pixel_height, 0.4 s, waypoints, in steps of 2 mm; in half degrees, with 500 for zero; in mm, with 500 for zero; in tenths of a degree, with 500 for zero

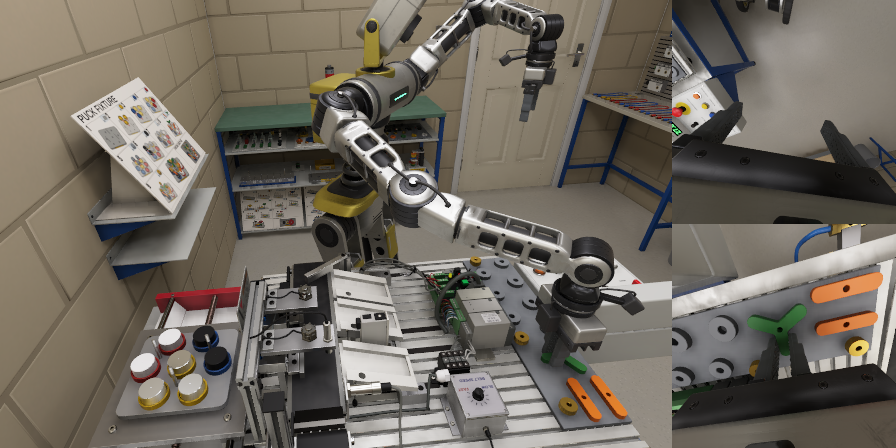R 367 579 462, 0 100 0, 7 0 -100, 15. L 526 323 1083, 0 100 0, 53 0 85, 110. Base. Camera 1485, -2 53 85, 100 4 0

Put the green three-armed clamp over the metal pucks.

R563307510501503500494 L527110581 B500500500
